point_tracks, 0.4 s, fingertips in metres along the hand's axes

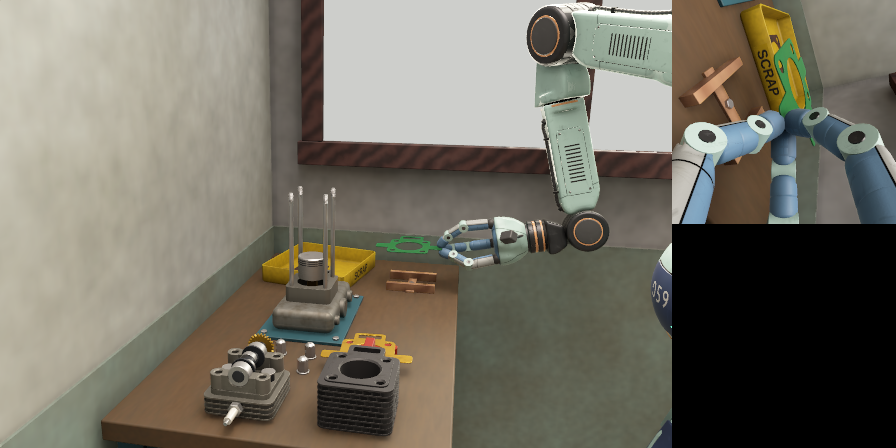R 210 46 1167, -96 14 23, 2 -81 58, 1, tips 0 -8 146, 8 4 147, -7 4 146. Base. Camera 411, 1 -97 -25
0: (509.4, 238.8, 1.139)
1: (445.3, 251.8, 1.161)
2: (444.4, 242.7, 1.173)
3 thumb: (0.000, -0.008, 0.146)
4 index: (0.008, 0.004, 0.147)
5 middle: (-0.007, 0.004, 0.146)
base: (0.000, 0.000, 0.000)

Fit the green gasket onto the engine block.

0: (509.6, 237.4, 1.139)
1: (445.3, 250.0, 1.161)
2: (444.5, 241.3, 1.172)
3 thumb: (0.000, -0.005, 0.144)
4 index: (0.001, 0.001, 0.143)
5 middle: (-0.001, 0.001, 0.143)
